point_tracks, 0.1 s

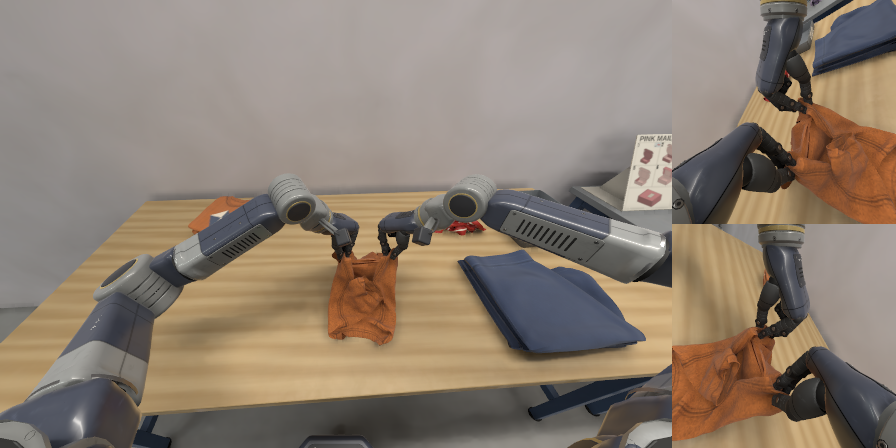R 135 71 567, 0 76 65, -74 -44 51, 0, tips 16 35 125, 24 50 126, 6 50 125, -10 43 56, -22 42 51. L 19 73 569, 0 76 65, -74 43 -51, 0, tips 14 -38 126, 25 -49 125, 6 -50 125, -10 -43 56, -22 -42 51. Base. Head 0 40. Camera 1387, 0 -76 -65
0: (396.7, 213.6, 0.489)
1: (391.6, 253.1, 0.562)
2: (384.8, 249.1, 0.572)
3: (0.016, 0.035, 0.125)
4: (0.024, 0.050, 0.126)
5: (0.006, 0.050, 0.125)
6: (-0.010, 0.043, 0.056)
7: (-0.022, 0.042, 0.051)
10: (343.4, 214.5, 0.491)
11: (339.5, 253.8, 0.563)
12: (345.2, 249.8, 0.574)
13: (0.014, -0.038, 0.126)
14: (0.025, -0.049, 0.125)
15: (0.006, -0.050, 0.125)
16: (-0.010, -0.043, 0.056)
17: (-0.022, -0.042, 0.051)
base: (0.000, 0.000, 0.000)
head: (-0.001, 0.701)

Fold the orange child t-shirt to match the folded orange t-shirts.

0: (397.4, 211.9, 0.483)
1: (392.3, 252.1, 0.556)
2: (385.2, 248.1, 0.566)
3: (0.021, 0.078, 0.101)
4: (0.017, 0.028, 0.114)
5: (0.004, 0.030, 0.112)
10: (343.8, 211.9, 0.484)
11: (339.7, 252.0, 0.556)
12: (345.5, 248.1, 0.566)
13: (0.022, -0.083, 0.100)
14: (0.016, -0.028, 0.115)
15: (0.004, -0.032, 0.113)
16: (-0.010, -0.043, 0.055)
